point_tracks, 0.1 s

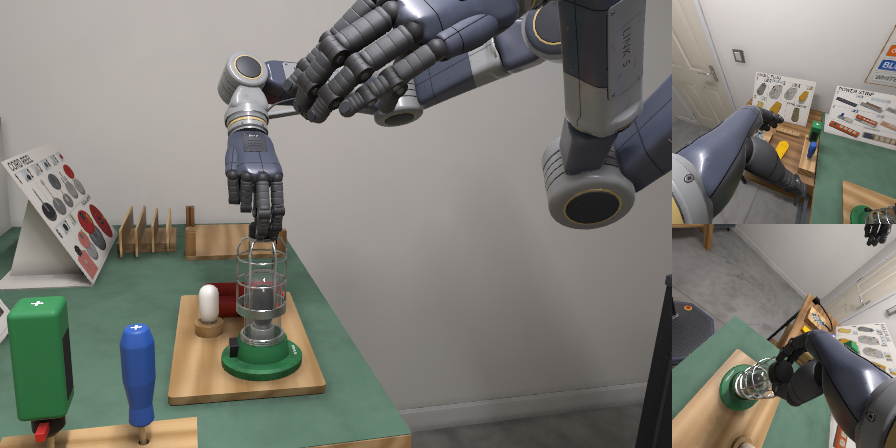R -105 4 787, -5 97 23, 32 24 -92, 30, tips 14 24 124, 25 68 125, 5 70 125, -10 43 56, -22 42 51. L 11 -107 446, -55 65 52, 63 -8 77, 96, tips 15 12 123, 21 -106 124, 4 -106 125, -13 -107 122, -28 -104 102. Base. Camera 423, 5 -97 -23
0: (264.4, 143.3, 0.759)
1: (259.5, 221.9, 0.810)
2: (266.2, 230.3, 0.764)
3: (0.014, 0.024, 0.124)
4: (0.025, 0.068, 0.125)
5: (0.005, 0.070, 0.125)
6: (-0.010, 0.043, 0.056)
7: (-0.022, 0.042, 0.051)
10: (444.3, -37.4, 0.383)
11: (387.4, 100.1, 0.491)
12: (301.0, 85.3, 0.401)
13: (0.015, 0.012, 0.123)
14: (0.021, -0.106, 0.124)
15: (0.004, -0.106, 0.125)
16: (-0.013, -0.107, 0.122)
17: (-0.028, -0.104, 0.102)
base: (0.000, 0.000, 0.000)

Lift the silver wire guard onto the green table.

0: (261.0, 103.0, 0.745)
1: (260.3, 186.5, 0.791)
2: (258.9, 190.9, 0.756)
3: (0.017, 0.061, 0.109)
4: (0.021, 0.048, 0.119)
5: (0.005, 0.051, 0.118)
6: (-0.010, 0.044, 0.056)
10: (445.9, -37.7, 0.384)
11: (388.5, 99.7, 0.491)
12: (302.5, 84.8, 0.401)
